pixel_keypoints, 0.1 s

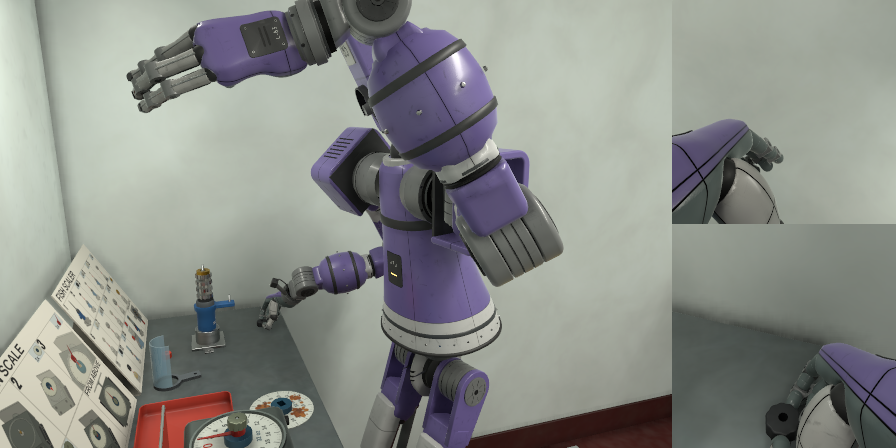R -224 309 1499, -45 89 4, -34 -21 92, 15, tips 17 25 106, 17 66 107, 7 43 73, -10 40 65. L -166 -162 554, -69 25 68, 64 -22 73, 96, tips 15 12 123, 21 -106 124, 4 -106 125, -13 -107 122. Base. Camera 648, -1 -97 -24

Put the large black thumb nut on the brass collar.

R443598500427653503425648497t500501500i500498499m500500497r500500497 L413200500
